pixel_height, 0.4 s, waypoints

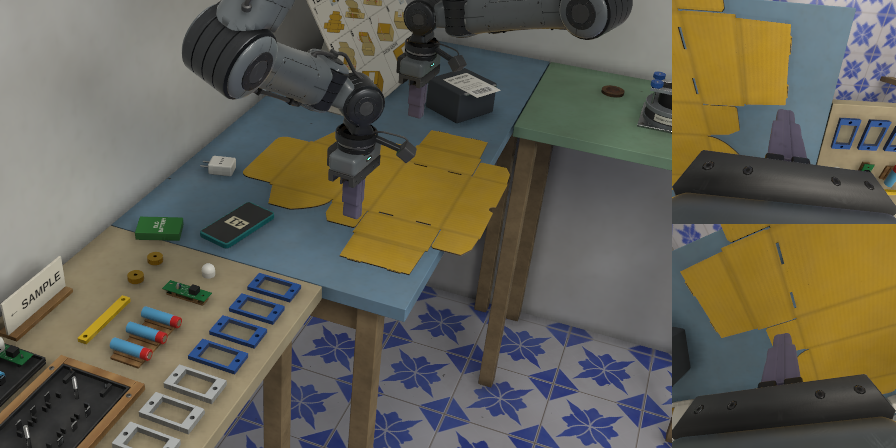R 198 801 1676, 0 100 -1, -50 0 -87, 0. L 60 811 1295, 0 100 0, -50 0 -87, 0. Base. Camera 913, 2 54 84, 100 -4 0

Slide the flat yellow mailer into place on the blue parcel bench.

R440134052501489500501 L383215052500490500500 B500500500
